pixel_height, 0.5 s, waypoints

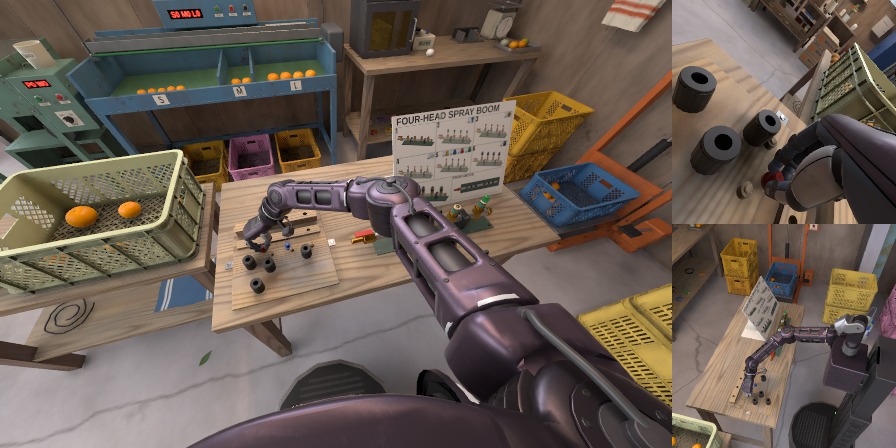R -212 549 344, 0 100 0, -97 0 -23, 6, tips 13 29 105, 20 47 105, 5 48 106, -8 34 53, -18 33 48. Base. Head -9 52. Camera 572, 0 79 61, 100 0 0

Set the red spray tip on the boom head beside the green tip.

R270232085500509500494t500507498i499496498m500497498r500500496l500500498 B500500500
